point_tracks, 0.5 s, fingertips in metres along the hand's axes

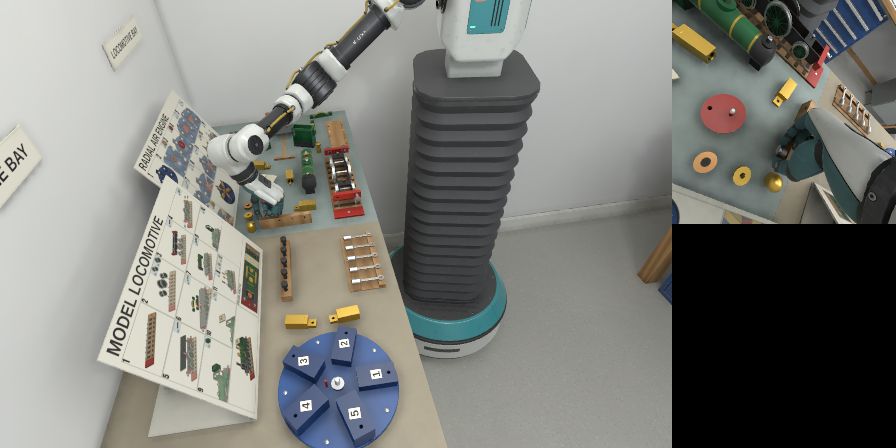R -190 -23 1047, -18 77 61, 98 7 20, 12, tips 15 28 125, 15 66 125, 6 43 74, -10 40 66, -21 39 59. Base. Camera 1553, -8 -73 -67
0: (269.1, 177.7, 0.974)
1: (260.1, 214.2, 1.044)
2: (271.7, 215.1, 1.050)
3 thumb: (0.015, 0.028, 0.125)
4 index: (0.015, 0.066, 0.125)
5 middle: (0.006, 0.043, 0.074)
6 ring: (-0.010, 0.040, 0.066)
7 little: (-0.021, 0.039, 0.059)
base: (0.000, 0.000, 0.000)

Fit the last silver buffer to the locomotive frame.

0: (269.1, 177.7, 0.974)
1: (262.1, 214.4, 1.045)
2: (269.6, 215.0, 1.049)
3 thumb: (0.015, 0.037, 0.124)
4 index: (0.015, 0.059, 0.125)
5 middle: (0.007, 0.044, 0.074)
